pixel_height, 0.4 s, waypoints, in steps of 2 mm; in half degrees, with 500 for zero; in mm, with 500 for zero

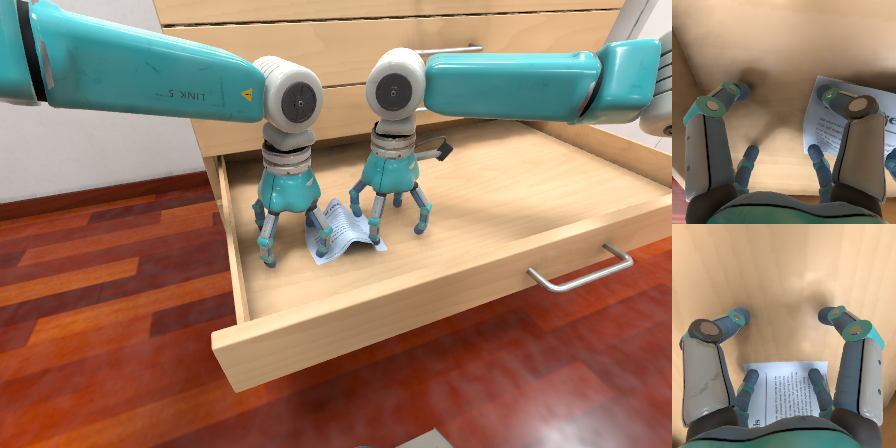R 86 310 387, 6 100 2, -46 4 -89, 90, tips 0 -52 123, 53 0 123, 0 51 124, -53 0 123. L -68 310 339, -4 100 -2, 47 4 88, 91, tips 0 51 123, 53 0 123, 0 -53 123, -50 0 123. Camera 607, 0 64 77, 100 0 0

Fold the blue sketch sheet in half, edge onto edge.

R376222147500500500507t500500500i500500500m500507499r499500500 L296238148500500500503t500503500i500500500m500500500r494500500
